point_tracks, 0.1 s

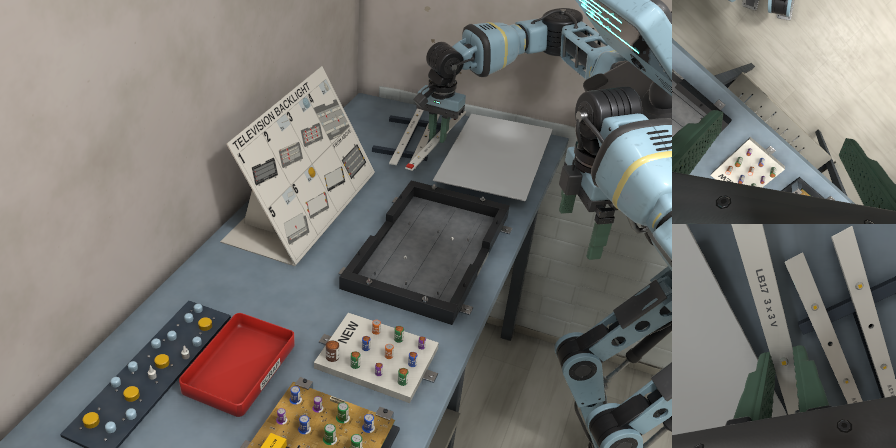R 261 -226 1928, 0 80 60, -86 -31 41, 19. L 391 6 1204, 1 79 61, 12 60 -79, 110. Base. Camera 1025, 1 -81 -59
0: (440.8, 92.3, 1.856)
1: (443.8, 136.6, 1.920)
2: (429.9, 132.6, 1.936)
10: (594.5, 163.8, 1.131)
11: (595.0, 252.7, 1.153)
12: (564.8, 203.3, 1.256)
base: (0.000, 0.000, 0.000)

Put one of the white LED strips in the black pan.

0: (442.1, 100.2, 1.821)
1: (441.7, 144.1, 1.889)
2: (434.2, 142.3, 1.896)
10: (594.4, 163.9, 1.131)
11: (594.9, 252.9, 1.153)
12: (564.7, 203.5, 1.255)
